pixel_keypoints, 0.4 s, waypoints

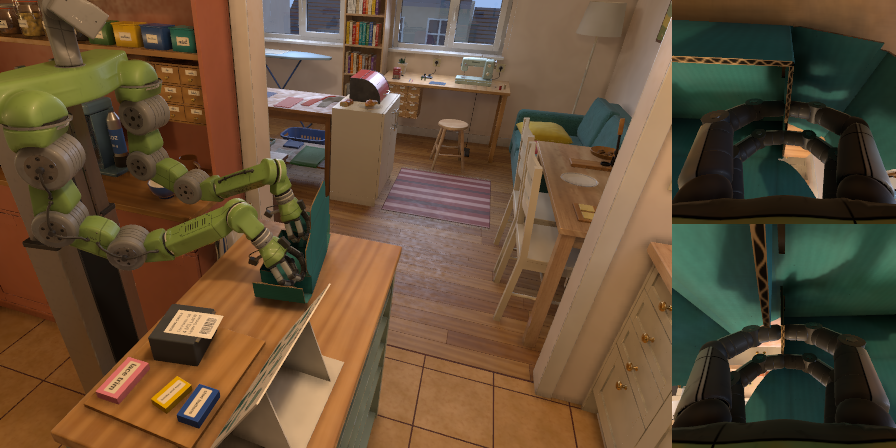R -100 156 1215, 63 71 31, 16 -51 85, 0, tips 18 -8 130, 18 6 130, -18 5 129, -18 -5 129. L -103 48 1412, 37 83 42, 15 -50 85, 0, tips 18 8 130, 18 -6 129, -18 -5 129, -18 5 129. Base. Camera 808, 3 -86 -51

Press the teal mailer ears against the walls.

R436542505463588506464582506t500515488i500477482m500478484r500522483 L454481505470522507468529501t501483487i500524483m500524481r500477482 B500500500
